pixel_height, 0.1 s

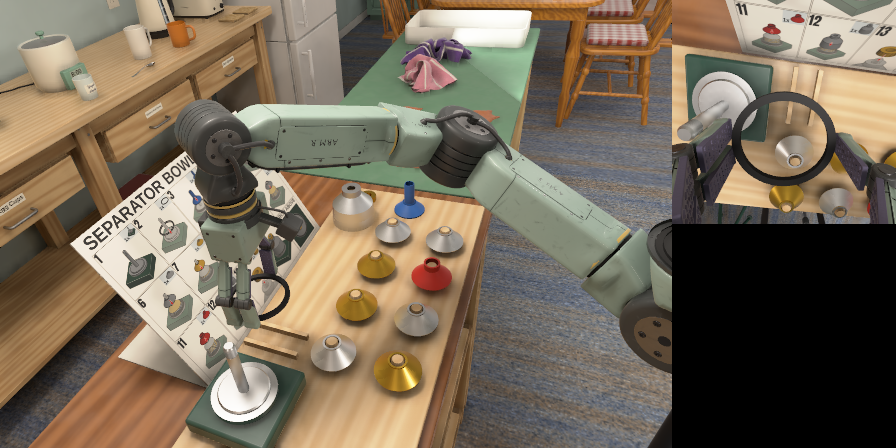R -158 484 486, 1 100 0, 26 0 97, 89. Base. Camera 648, -6 61 79, 100 9 0

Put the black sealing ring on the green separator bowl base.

R240308175500483501492
